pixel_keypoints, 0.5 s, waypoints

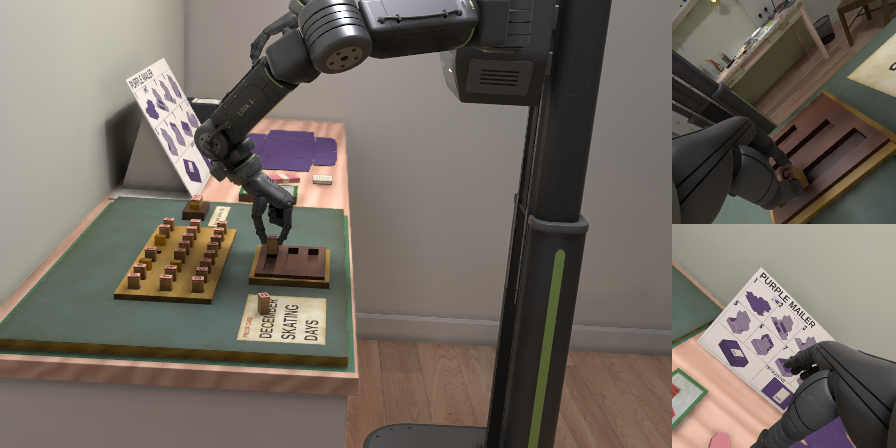R -140 -378 1984, -6 95 30, -100 -5 -2, 81, tips 13 -10 103, 18 89 104, 3 90 105, -11 90 102, -24 88 86. L -110 25 1494, -6 95 30, -100 -6 -1, 6, tips 13 -25 104, 13 -51 105, 6 -38 53, -8 -35 48, -18 -34 44. Base. Camera 1343, 6 -95 -30

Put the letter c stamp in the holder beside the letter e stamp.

R441178500 L438432504431529505442531505t501488497i502511496m500501501r500500500l500500500 B500500500
